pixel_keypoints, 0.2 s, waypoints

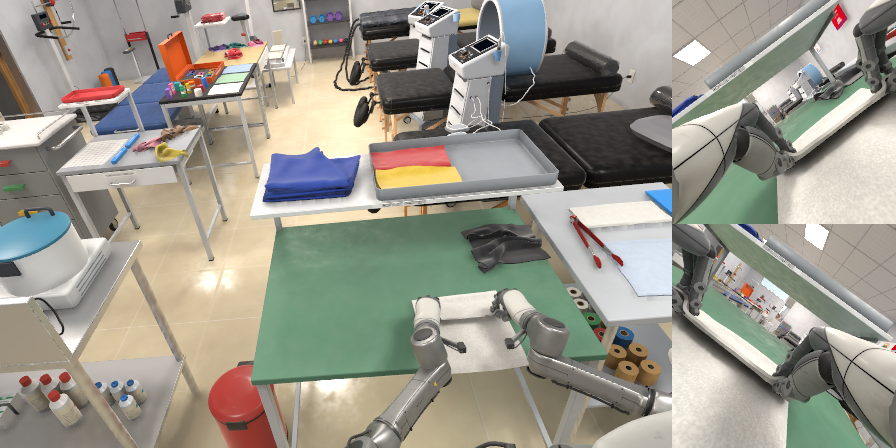R 478 255 1290, -3 37 93, -22 -91 36, 0, tips 17 41 135, 25 54 136, 9 56 137, -11 51 131. L 284 273 1296, 17 35 92, -6 94 -34, 0, tips 17 -43 134, 26 -54 136, 2 -52 135, -11 -50 130. Base. Camera 1028, -10 -81 -57

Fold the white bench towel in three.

R675614500t503525489i497491496m497495495r500507501 L595625500t502479491i496510495m503501498r500491502 B500500500
